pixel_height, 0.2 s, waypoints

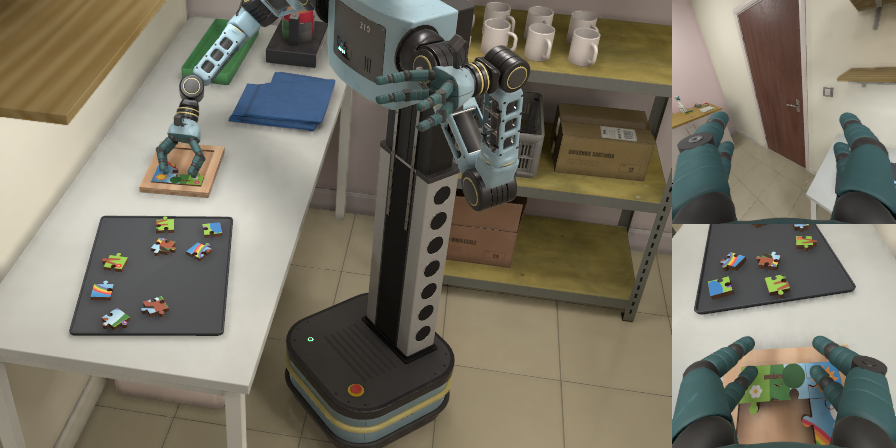R -360 1318 1953, -11 69 -72, -99 0 14, 59, tips 19 -38 131, 19 38 131, -19 38 131, -19 -38 131. L 146 753 1346, -87 7 -49, -48 12 87, 112, tips 19 66 131, 19 -66 131, -19 -66 131, -19 66 131. Base. Camera 1381, 3 60 80, 100 -4 0

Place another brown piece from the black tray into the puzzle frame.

R175174074497504500501t500500500i500500500m500500500r500500499 L402101627500500500500 B500500500
